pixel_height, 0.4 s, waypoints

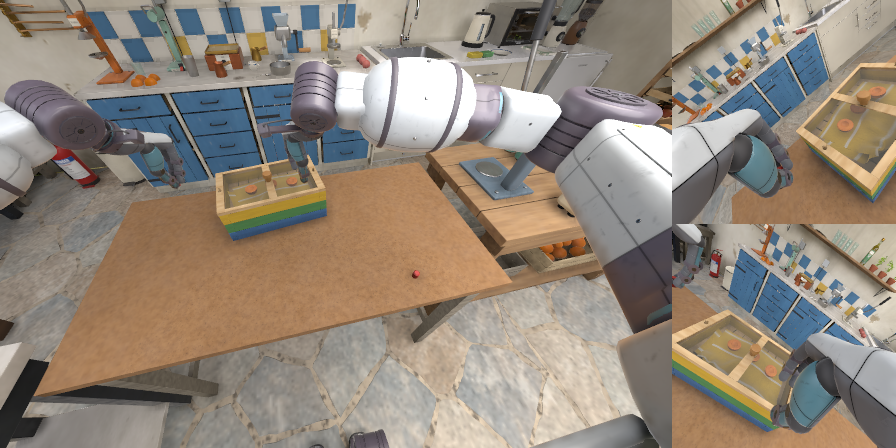R -99 380 516, 0 100 1, -38 -1 93, 42, tips 22 26 153, 30 89 154, 6 89 154. L -441 393 491, 0 100 -1, 3 -1 -100, 2, tips 21 -45 153, 29 -63 153, 5 -73 155. Base. Head -12 50. Camera 599, 0 77 64, 100 0 0

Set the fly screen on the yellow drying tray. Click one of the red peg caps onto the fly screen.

R326184202499486500499t500500500i500500500m500501499 L180176208500501501498t496486495i500500500m501513494 B500500500
